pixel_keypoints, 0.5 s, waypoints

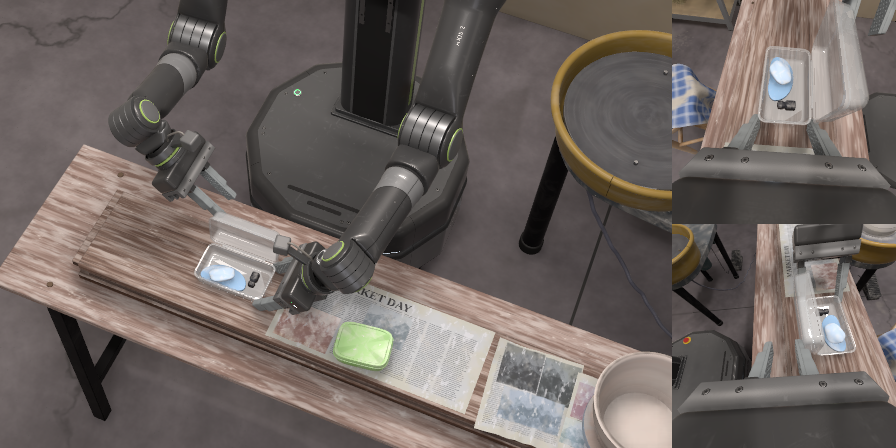R -193 -37 1840, 63 62 47, -39 77 -50, 31. L -110 105 1821, -61 19 77, 38 -78 50, 67. Camera 1679, 3 -53 -85

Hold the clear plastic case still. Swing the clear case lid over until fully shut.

R338408488 L476575500444563499424620501
